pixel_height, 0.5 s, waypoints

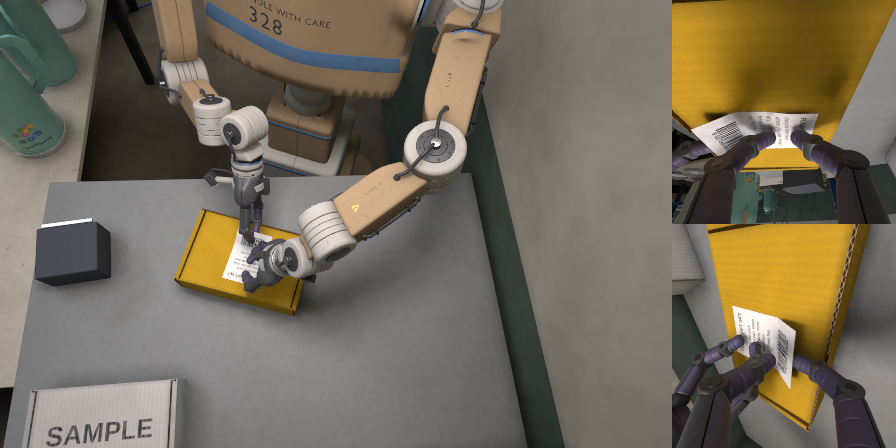R -91 856 294, 4 82 -57, 20 55 81, 16, tips 0 -17 146, 0 16 146. L -95 865 221, -49 86 12, -24 0 -97, 14, tips 0 15 145, 0 -16 147. Base. Camera 960, 9 93 35, 99 -10 0

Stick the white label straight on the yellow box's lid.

R253230107500500500501t500501500i500501500 L249267088501499499511t500510503i500500501 B500500500
